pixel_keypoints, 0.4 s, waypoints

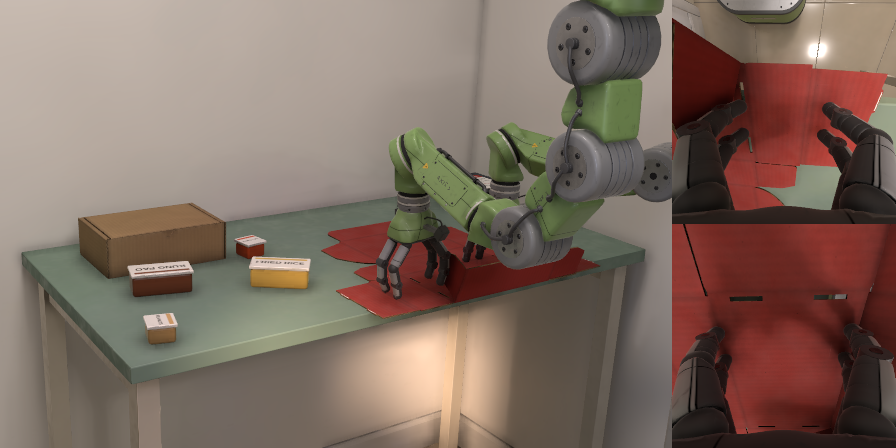R 332 86 1858, -4 95 30, 56 27 -79, 126, tips 18 -74 146, 18 75 146, -18 75 146, -18 -74 146. L 146 109 1702, 3 94 35, -83 22 -51, 84, tips 18 50 147, 18 -50 147, -18 -51 146, -18 50 147. Base. Camera 634, 3 -95 -30

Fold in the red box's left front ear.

R665485501637553499684583502t499503501i500491503m500491504r500501500 L604496509581595508625573509t500501501i500499500m500500501r500500500 B500500500
